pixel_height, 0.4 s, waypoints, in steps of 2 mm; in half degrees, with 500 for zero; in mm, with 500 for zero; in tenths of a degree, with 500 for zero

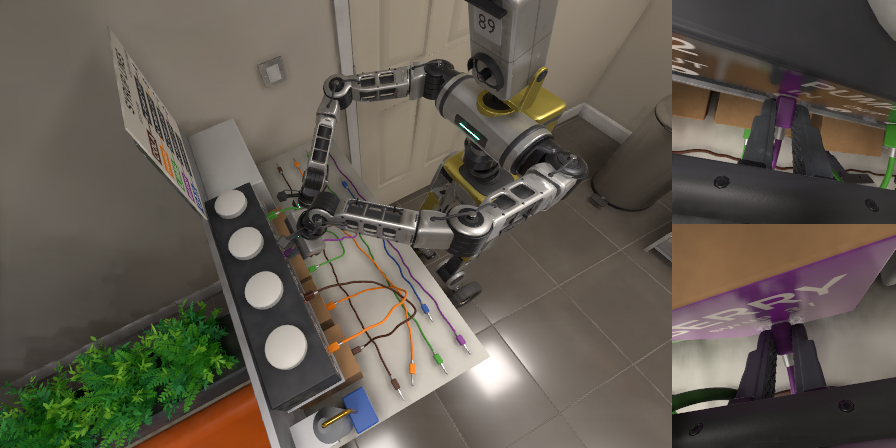R -234 913 537, -38 85 -36, -44 18 88, 15. L -206 731 372, -56 83 -3, -43 -26 86, 15. Base. Camera 1821, -10 85 52, 99 12 0

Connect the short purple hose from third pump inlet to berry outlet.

R298230454499501501512 L289250545500500502512
